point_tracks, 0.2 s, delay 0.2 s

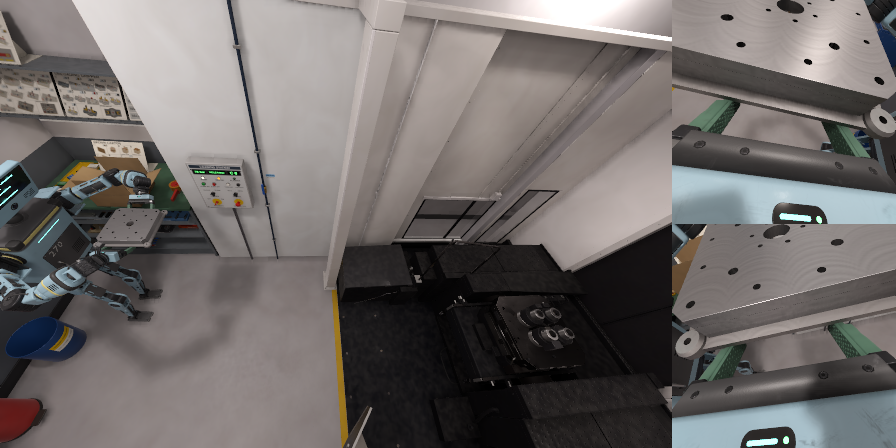R -1196 130 1247, -11 -35 93, 99 3 13, 110. L -1219 -61 1399, 7 99 -12, -99 5 -16, 110. Base. Camera 2476, 11 -62 -78
0: (101.6, 257.1, 1.135)
1: (107.1, 246.2, 1.239)
2: (133.1, 246.6, 1.255)
10: (140.7, 194.6, 1.414)
11: (128.1, 213.7, 1.389)
12: (151.5, 212.9, 1.409)
base: (0.000, 0.000, 0.000)

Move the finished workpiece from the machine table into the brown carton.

0: (99.5, 254.7, 1.130)
1: (105.0, 244.2, 1.233)
2: (131.0, 243.7, 1.248)
10: (138.3, 194.0, 1.401)
11: (125.6, 213.3, 1.376)
12: (149.0, 212.3, 1.394)
base: (0.000, 0.000, 0.048)
